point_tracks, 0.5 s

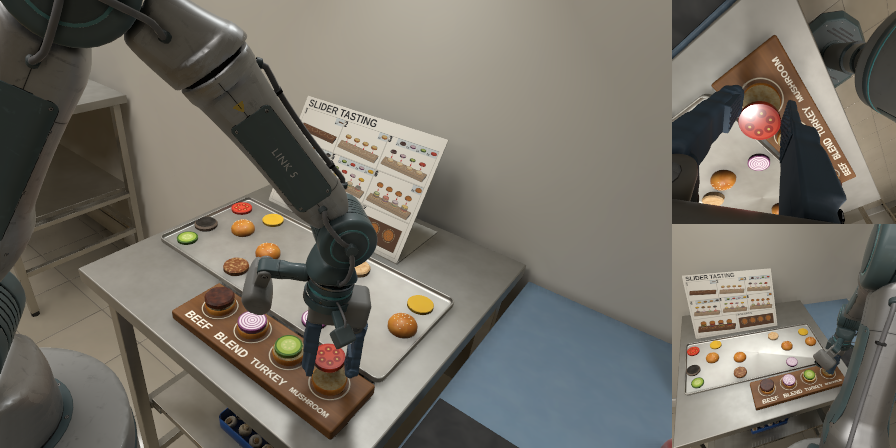R -34 215 737, -17 84 52, -99 -13 -11, 48. Base. Camera 648, 6 -85 -52
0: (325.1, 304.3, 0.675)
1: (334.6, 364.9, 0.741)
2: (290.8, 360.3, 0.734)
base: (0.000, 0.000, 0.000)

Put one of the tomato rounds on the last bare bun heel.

0: (326.3, 312.6, 0.670)
1: (333.8, 373.2, 0.735)
2: (293.8, 369.3, 0.728)
